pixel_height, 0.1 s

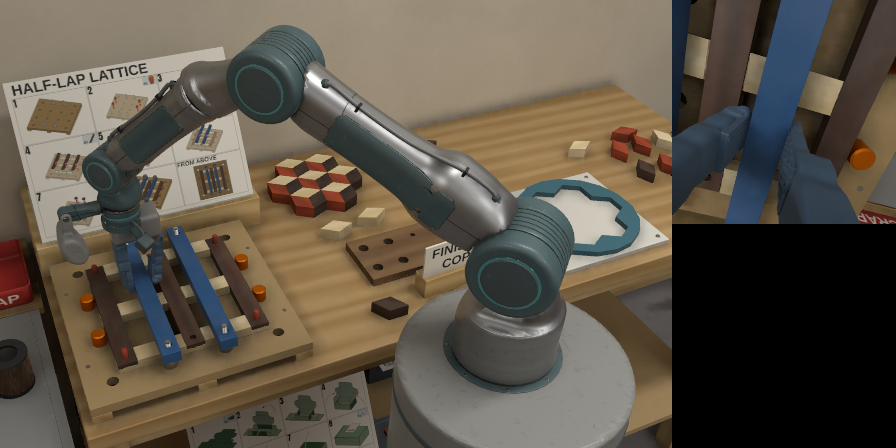R -339 1004 1140, 0 100 -1, -91 0 -42, 29. Base. Camera 1077, 1 60 80, 100 -2 0

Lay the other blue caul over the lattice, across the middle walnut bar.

R132282068500500500471 B500500500
